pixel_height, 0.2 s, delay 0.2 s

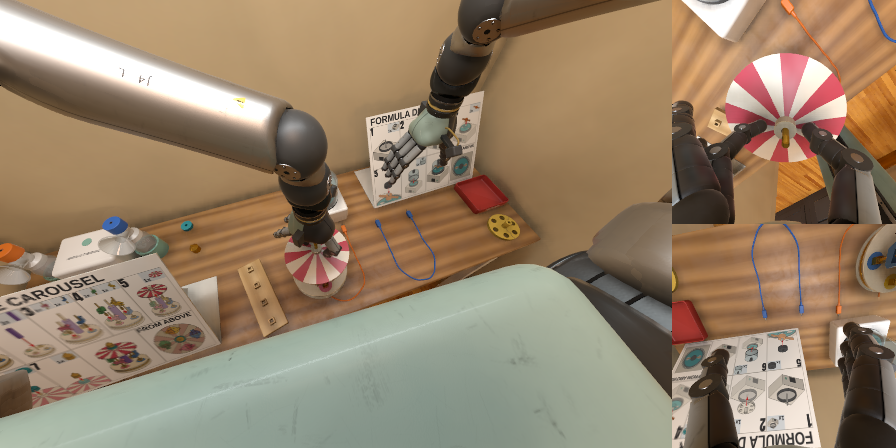R 200 400 407, 0 100 0, -96 0 -27, 126, tips 0 -75 145, 23 74 147, 0 74 147, -23 74 147. L -48 482 228, -2 100 1, 87 2 -50, 40, tips 0 30 145, 23 -98 133, 0 -28 147, -23 -96 135. Base. Camera 667, 0 86 51, 100 0 0

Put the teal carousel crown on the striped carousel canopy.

R416165267500500500500 L309237223500491500501t500500500i500496497m500500500r500494495 B500500500
